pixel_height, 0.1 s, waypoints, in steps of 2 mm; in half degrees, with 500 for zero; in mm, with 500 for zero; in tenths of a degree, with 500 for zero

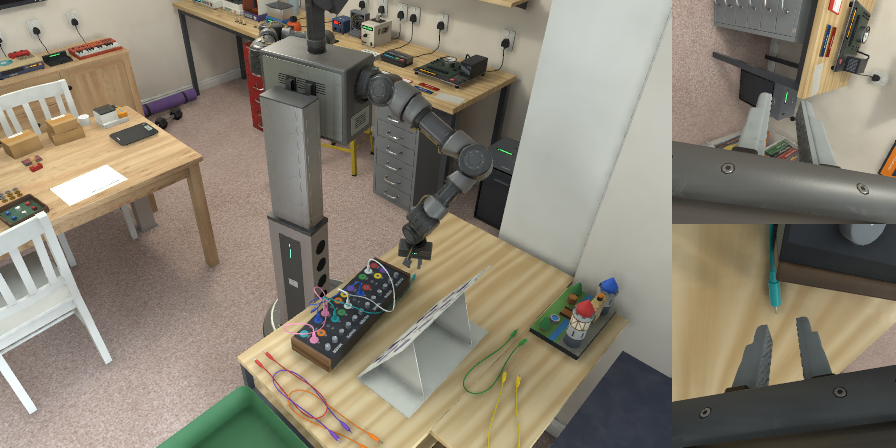R 257 1261 1365, 6 97 25, -98 0 22, 25. L 68 958 2344, 47 64 60, 51 -76 41, 25. Base. Camera 2115, -1 62 79, 100 2 0

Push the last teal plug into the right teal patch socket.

R413266423500507500500 L353074579500501501500 B500500500
